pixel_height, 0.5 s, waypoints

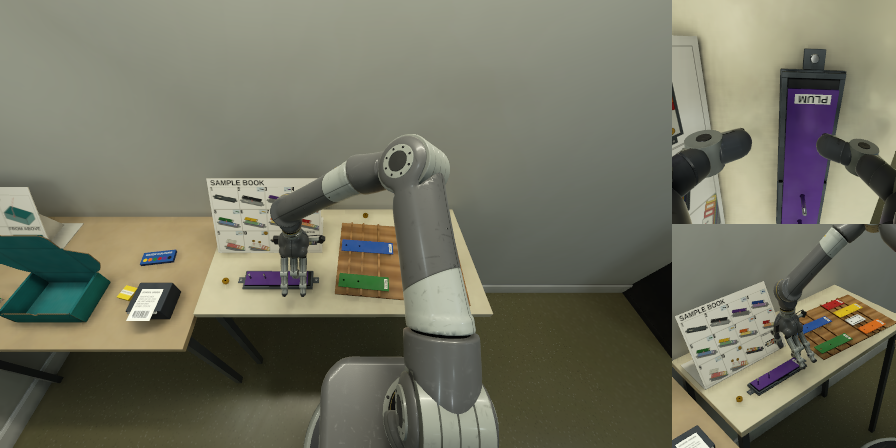R -138 829 518, -1 100 -1, -1 -1 -100, 54, tips 0 -40 162, 30 122 159, 0 38 165, -30 122 159. Base. Camera 900, 0 76 65, 100 0 0

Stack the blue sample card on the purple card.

R345247071500506499499t500500501i500503498m500500500r500502499
